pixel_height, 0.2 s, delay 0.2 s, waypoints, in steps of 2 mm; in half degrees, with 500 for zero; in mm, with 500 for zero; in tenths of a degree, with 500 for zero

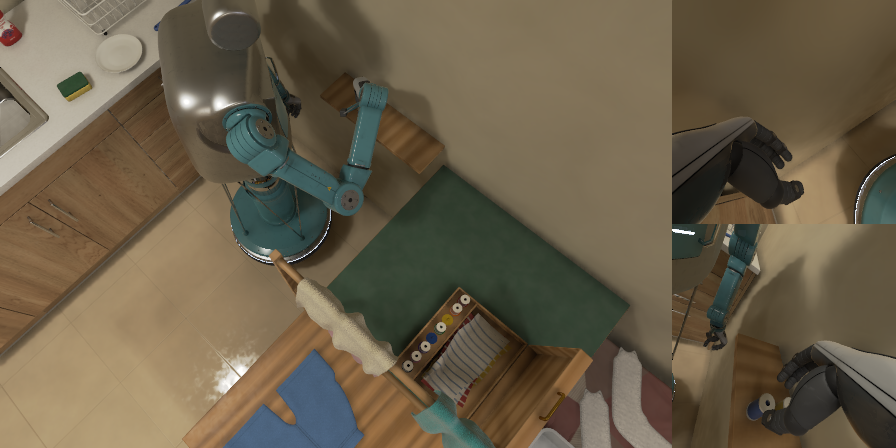R 10 1256 875, 0 100 7, -16 -7 99, 43, tips 15 18 124, 21 75 125, 4 76 126. L -285 1714 1134, -20 94 -27, -55 -34 -76, 30, tips 15 -24 124, 21 -69 125, 4 -69 125. Base. Camera 2226, -5 94 35, 100 6 0

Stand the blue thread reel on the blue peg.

R360104480500502500499t500500500i500499500m500499500 L291116256500500500501t500500500 B500501501
